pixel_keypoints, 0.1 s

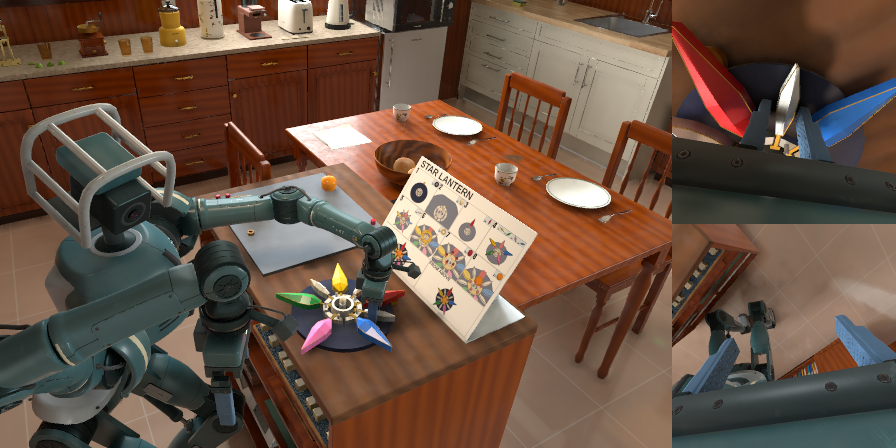R -149 233 788, -3 83 55, -1 55 -83, 110. L 91 214 1289, -2 83 55, -25 53 -81, 30. Base. Camera 911, 2 -83 -55

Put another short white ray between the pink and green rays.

L540570498534641496538617500 B500500500
